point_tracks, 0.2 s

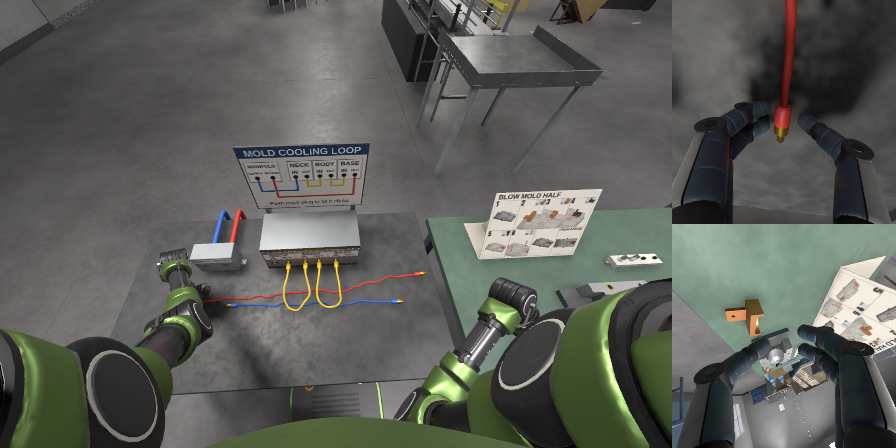R 551 267 748, 56 12 82, -16 -95 25, 30, tips 0 -24 145, 12 23 147, -12 23 147. L -537 303 956, -9 55 83, 13 83 -54, 30, tips 0 24 145, 12 -23 147, -12 -23 147. Base. Camera 977, 0 -57 -82
0: (519.1, 318.9, 0.649)
1: (519.8, 319.7, 0.742)
2: (514.1, 302.6, 0.754)
3: (0.000, -0.024, 0.145)
4: (0.012, 0.023, 0.147)
5: (-0.012, 0.023, 0.147)
10: (183.1, 291.4, 0.856)
11: (195.1, 307.8, 0.943)
12: (197.3, 295.0, 0.969)
13: (0.000, 0.024, 0.145)
14: (0.012, -0.023, 0.147)
15: (-0.012, -0.023, 0.147)
base: (0.000, 0.000, 0.000)

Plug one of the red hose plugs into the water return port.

0: (518.9, 318.8, 0.650)
1: (519.7, 319.6, 0.742)
2: (514.0, 302.5, 0.754)
10: (183.3, 291.4, 0.857)
11: (195.3, 307.2, 0.945)
12: (197.3, 295.7, 0.969)
13: (0.000, 0.020, 0.145)
14: (0.012, -0.018, 0.147)
15: (-0.012, -0.018, 0.147)
